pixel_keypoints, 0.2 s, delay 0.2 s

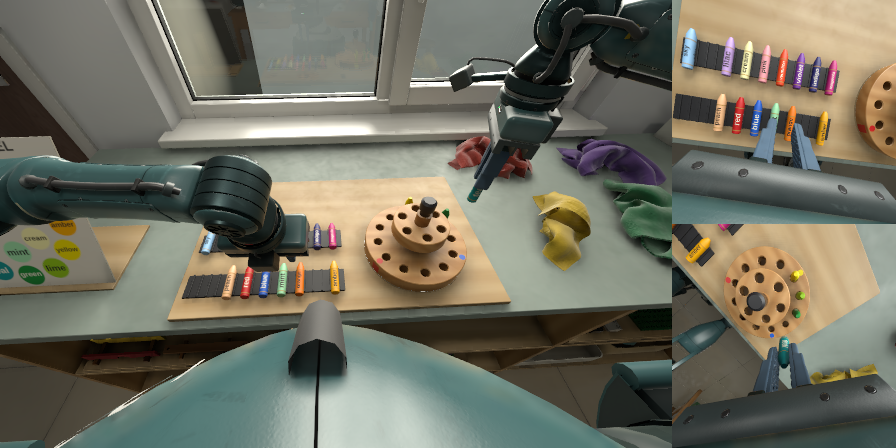R 241 -76 411, -1 66 75, 32 -71 63, 14. L -92 53 431, 2 38 93, 100 -2 -1, 21. Base. Head -3 49. Camera 467, 0 -66 -75

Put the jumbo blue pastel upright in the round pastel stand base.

R663392654631483631631468617 L403512590436570533412572529 B500500500
